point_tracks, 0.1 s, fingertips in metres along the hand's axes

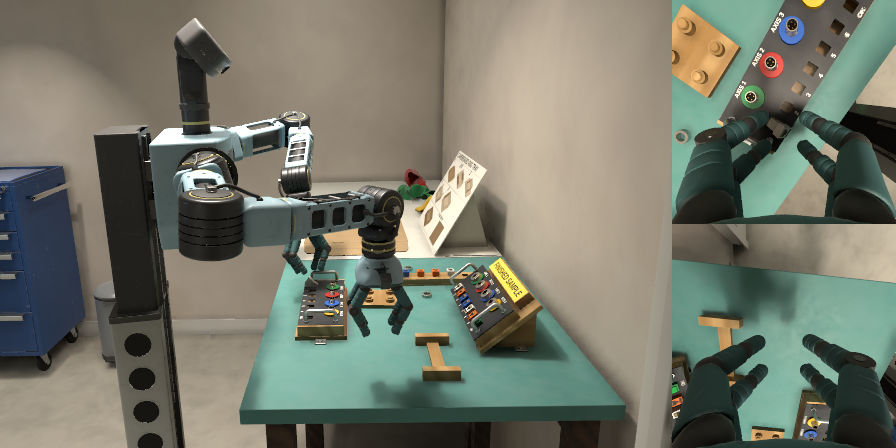R 79 182 1047, 3 97 26, -100 5 -7, 38, tips 18 -27 131, 19 27 131, -19 26 131, -19 -26 131. L -67 108 1436, 14 99 5, -86 15 -49, 31, tips 19 23 130, 19 -23 130, -19 -22 131, -19 23 131. Base. Camera 561, -3 -97 -26
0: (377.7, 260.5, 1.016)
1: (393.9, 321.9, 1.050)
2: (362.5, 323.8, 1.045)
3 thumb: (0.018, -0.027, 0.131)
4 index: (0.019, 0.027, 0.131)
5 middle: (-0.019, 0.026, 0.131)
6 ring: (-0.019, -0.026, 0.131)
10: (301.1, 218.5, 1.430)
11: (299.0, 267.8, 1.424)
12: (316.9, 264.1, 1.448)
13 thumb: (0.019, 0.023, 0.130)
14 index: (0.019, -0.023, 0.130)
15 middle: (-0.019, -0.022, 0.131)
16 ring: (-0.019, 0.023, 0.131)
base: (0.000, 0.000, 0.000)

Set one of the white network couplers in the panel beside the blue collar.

0: (377.8, 260.7, 1.016)
1: (394.0, 322.1, 1.049)
2: (362.6, 324.0, 1.045)
4 index: (0.019, 0.028, 0.131)
5 middle: (-0.019, 0.027, 0.131)
10: (299.0, 219.1, 1.417)
11: (301.5, 268.0, 1.424)
12: (310.7, 263.5, 1.455)
13 thumb: (0.019, 0.016, 0.128)
14 index: (0.019, -0.012, 0.127)
15 middle: (-0.019, -0.011, 0.127)
16 ring: (-0.019, 0.012, 0.127)
